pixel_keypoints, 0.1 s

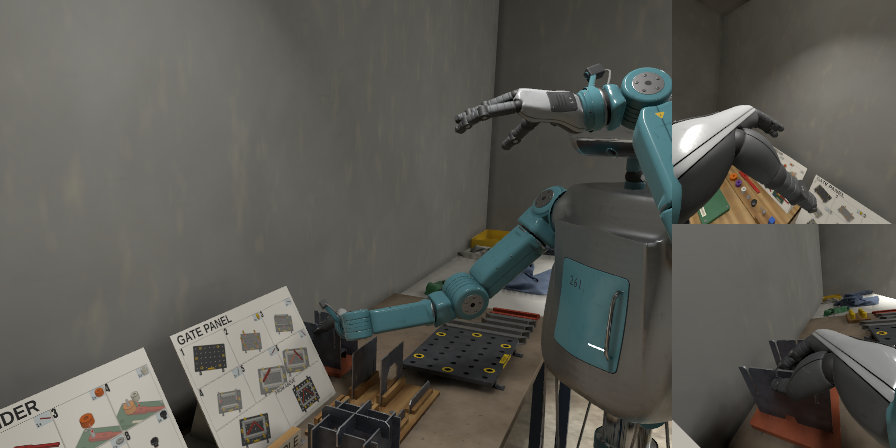R -46 291 1616, -70 46 54, 45 -29 84, 0, tips 15 39 124, 21 53 125, 4 52 125. L 235 -142 918, -64 37 67, 76 21 62, 96, tips 15 12 123, 21 -106 124, 4 -106 125. Camera 686, 1 -98 -17

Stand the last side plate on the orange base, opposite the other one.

R513632500480660498485653502t500500500i500501500m500501500 L717303501670379500625345500
